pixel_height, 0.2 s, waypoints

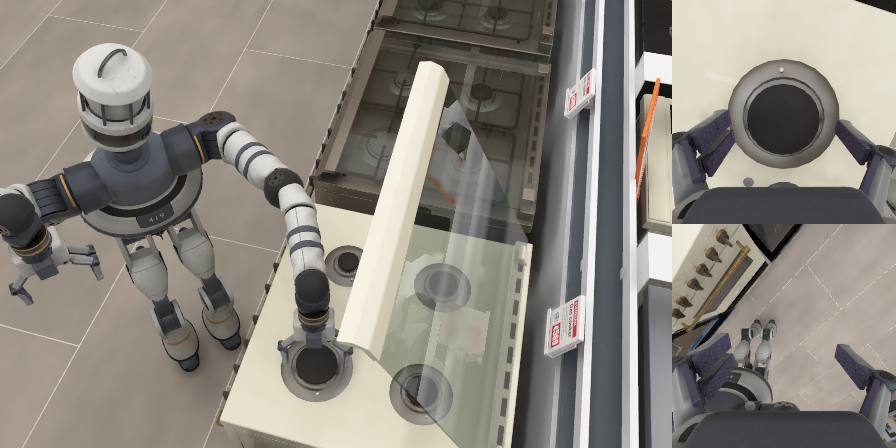R -533 1031 601, 0 100 0, -87 0 -49, 120. L -56 1272 552, 0 97 -24, -100 0 -1, 120. Camera 1303, -1 81 59, 100 1 0

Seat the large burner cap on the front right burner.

R063285272500500500501 L310341081500500501500
